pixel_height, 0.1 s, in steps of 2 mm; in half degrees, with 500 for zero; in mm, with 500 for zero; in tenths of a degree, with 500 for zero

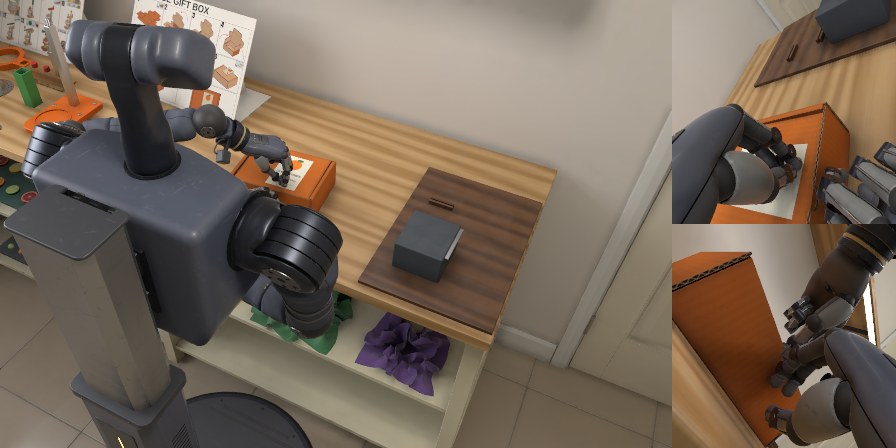R -130 975 1047, 80 41 44, 11 -83 55, 15, tips 15 32 125, 24 62 125, 6 62 126, -10 40 66, -21 39 59. L -112 932 1095, 20 98 3, -97 21 -15, 0, tips 17 -50 122, 25 -54 126, 6 -46 123, -10 -43 56, -22 -42 51. Base. Camera 1815, 1 70 71, 100 -2 0

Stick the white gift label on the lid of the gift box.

R271206420500500500502t500500500i501504501r500500500l500500500 L279180441500500500501t500486493i497510496m499505497r500500500l501500501 B500500500
